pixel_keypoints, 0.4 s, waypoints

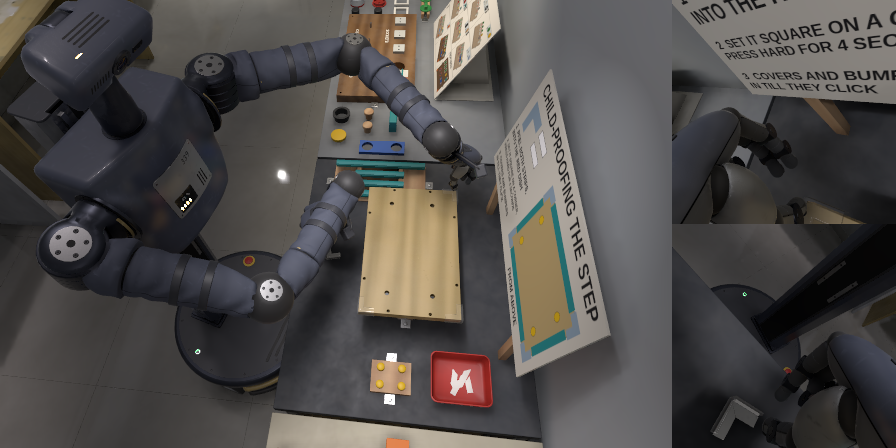R -34 40 1132, 20 46 86, -97 19 12, 7, tips 15 30 125, 16 62 126, 6 43 75, -10 40 66, -21 39 60. L 314 -105 1091, 2 59 81, -78 51 -35, 26, tips 15 -26 123, 24 -68 125, 6 -68 125, -10 -40 66, -21 -39 59. Base. Camera 1035, -7 -53 -85

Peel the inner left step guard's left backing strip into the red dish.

R478502528492531526485534525t500500500i500500500m499500500r500500500l500500500 L631399521612457519628439523t508514502i501499500m500500500r500500500l500500501 B500500500
